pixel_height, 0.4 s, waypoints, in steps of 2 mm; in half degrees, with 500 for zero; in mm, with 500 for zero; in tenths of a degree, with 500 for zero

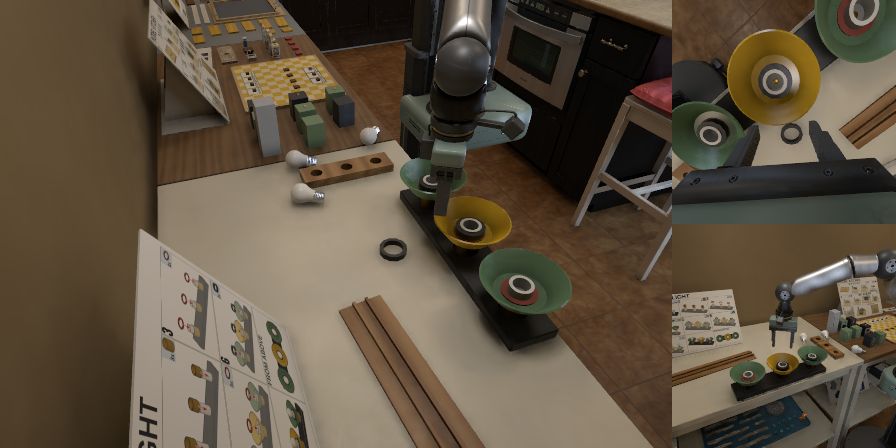R 168 463 605, 1 100 -1, -27 -1 -96, 63. Base. Camera 1424, -2 65 76, 100 3 0

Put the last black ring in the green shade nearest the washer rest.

R397216454500428501500 B500500500
